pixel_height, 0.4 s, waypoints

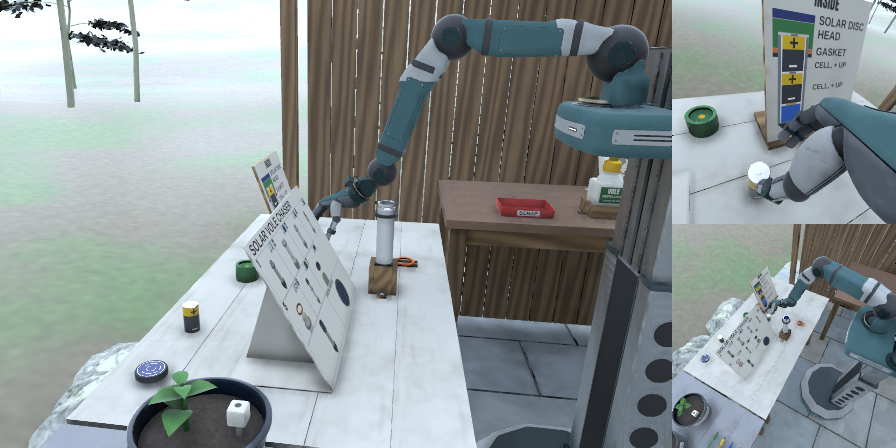R -38 453 1301, -39 87 -31, -61 1 79, 56, tips 15 11 124, 21 82 125, 4 83 126. Base. Camera 561, 0 31 95, 100 -1 0

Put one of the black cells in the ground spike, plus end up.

R313251056500498501500t500500500i500500500m500500500 B500500500
